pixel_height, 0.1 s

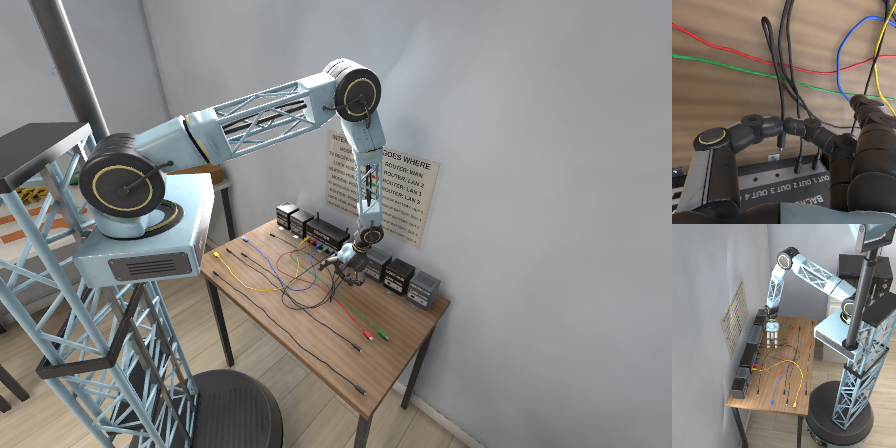R 69 835 877, -26 96 12, -76 -28 59, 0, tips 0 -13 158, 30 94 176, 0 8 161, -30 98 175. Base. Camera 881, 3 55 83, 100 -5 0

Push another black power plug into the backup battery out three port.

R344277047t500505497i500500500m500491495r500500500 B500500500
